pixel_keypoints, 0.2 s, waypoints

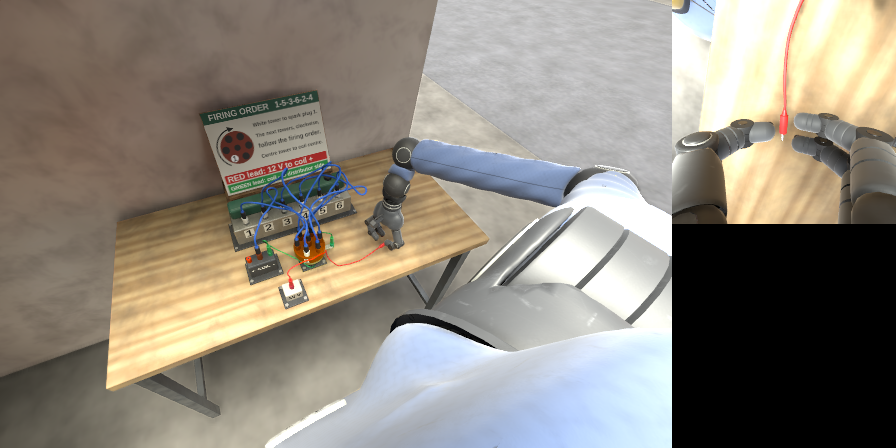R 168 60 1073, -4 67 74, -61 -60 51, 20, tips 0 -22 159, 15 21 160, -15 21 160. Base. Head -38 50. Camera 899, 0 -64 -77

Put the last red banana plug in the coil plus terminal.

R550493509549534506540520511t500500500i500501500m500500500 B500500499 E501500
